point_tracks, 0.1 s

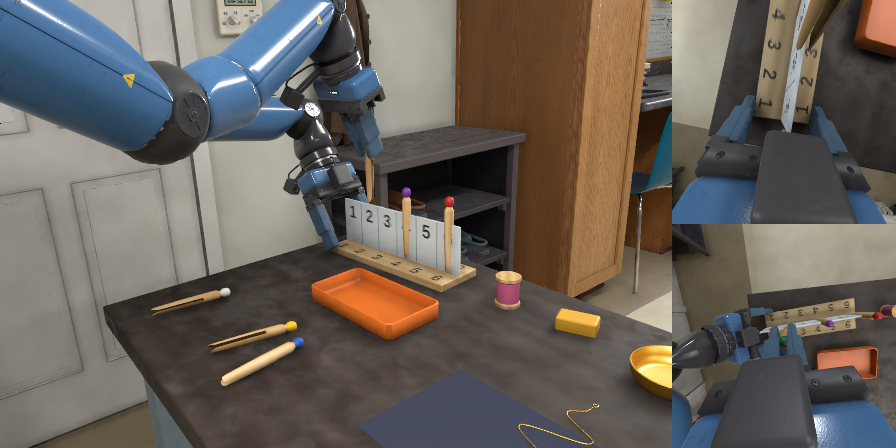R 51 -120 856, 34 78 53, 65 21 -73, 12. L 26 19 944, 38 91 -13, -76 24 -60, 80. Base. Camera 334, -5 -95 -31
0: (341.7, 75.3, 0.793)
1: (360.6, 144.9, 0.868)
2: (374.8, 147.0, 0.844)
10: (323.3, 170.9, 0.959)
11: (327.6, 241.2, 0.914)
12: (370.8, 226.7, 0.974)
base: (0.000, 0.000, 0.000)

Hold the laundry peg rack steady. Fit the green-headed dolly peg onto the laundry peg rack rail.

0: (345.8, 47.0, 0.773)
1: (367.4, 121.1, 0.843)
2: (376.6, 122.1, 0.828)
10: (323.3, 171.1, 0.959)
11: (330.2, 240.5, 0.917)
12: (368.4, 227.7, 0.970)
